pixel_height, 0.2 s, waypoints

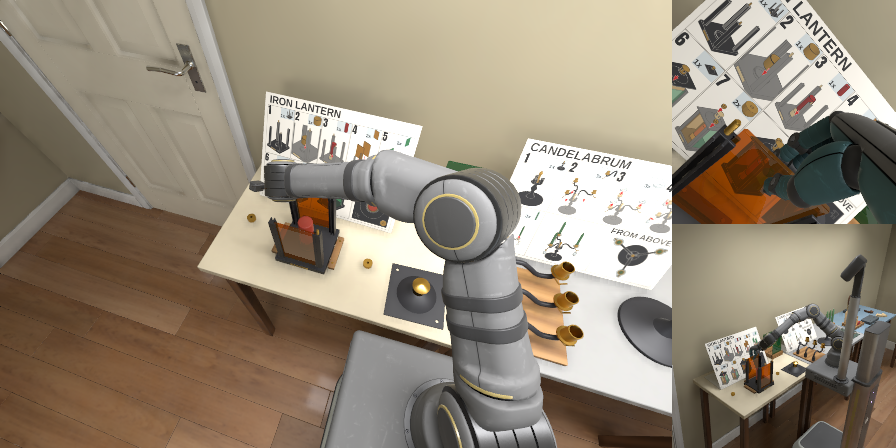R -59 572 481, 4 99 11, 34 -12 93, 0, tips 12 35 104, 21 45 105, 5 46 105. Base. Head 16 56. Camera 748, 0 83 56, 100 0 0

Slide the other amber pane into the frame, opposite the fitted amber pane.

R311195158t506531482i496485492m499484490 B500500500 E500500
